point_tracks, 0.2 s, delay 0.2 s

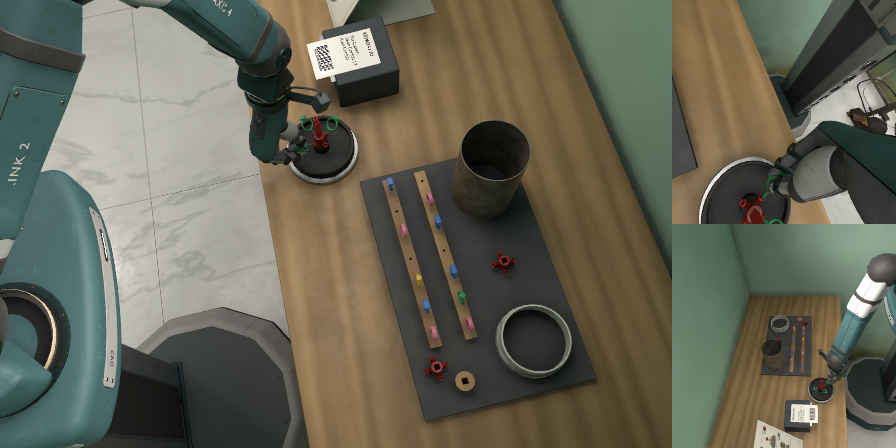R -60 -126 990, 47 4 88, -62 73 29, 0, tips 15 43 125, 24 53 126, 7 54 125. Base. Camera 945, -8 -36 -93
0: (255.2, 133.2, 0.884)
1: (301.8, 141.3, 0.987)
2: (294.5, 150.6, 0.993)
3: (0.015, 0.043, 0.125)
4: (0.024, 0.053, 0.126)
5: (0.007, 0.054, 0.125)
base: (0.000, 0.000, 0.000)

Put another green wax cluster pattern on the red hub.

0: (257.2, 133.0, 0.886)
1: (303.6, 141.0, 0.989)
2: (296.2, 150.3, 0.995)
3: (0.016, 0.048, 0.123)
4: (0.023, 0.049, 0.124)
5: (0.006, 0.051, 0.124)
base: (0.000, 0.000, 0.001)
